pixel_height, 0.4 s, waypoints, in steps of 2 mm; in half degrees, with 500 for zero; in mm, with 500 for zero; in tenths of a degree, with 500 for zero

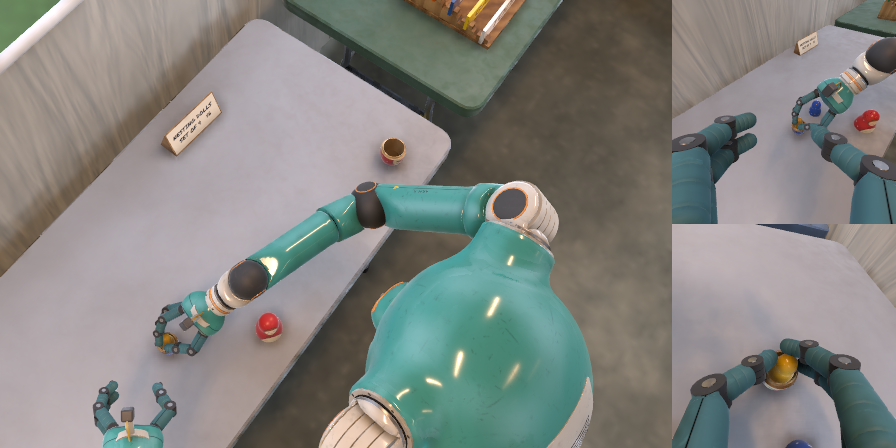R -241 1446 376, -70 62 -34, -62 -31 72, 9, tips 0 -15 144, 12 4 145, -12 19 146. L -251 1256 239, -16 55 82, 99 11 11, 54, tips 0 36 145, 12 -35 146, -12 -35 146. Base. Camera 2245, 6 91 40, 100 -7 0

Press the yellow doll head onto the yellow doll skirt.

R164338405500500500537t500479501i500525501m500512500 L134391495500500500501t500500500i500500500m500500500
